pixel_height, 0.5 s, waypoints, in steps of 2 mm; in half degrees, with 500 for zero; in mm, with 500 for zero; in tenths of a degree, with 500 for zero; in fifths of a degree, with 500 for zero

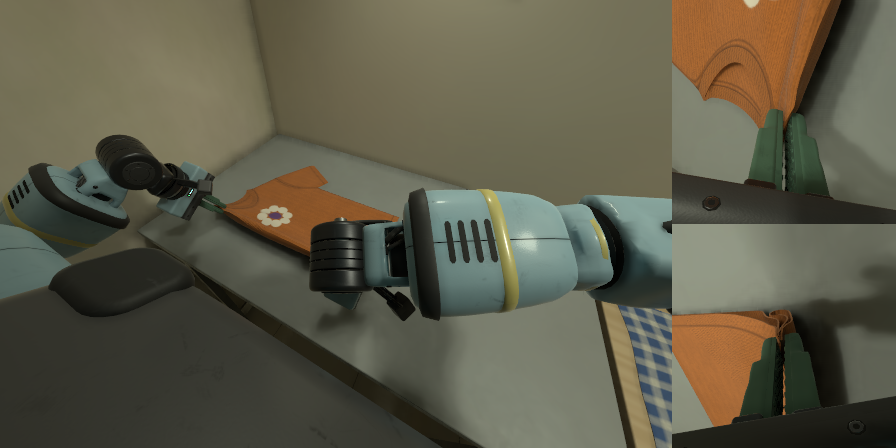R 50 397 217, 21 89 40, -43 45 -78, 4. L -297 399 407, 22 89 40, -42 46 -79, 4. Base. Head 29 49. Camera 1252, 0 75 66, 100 0 0

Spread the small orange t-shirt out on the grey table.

R352294417502500499502 L210222416502500499502 B500500500 E504498
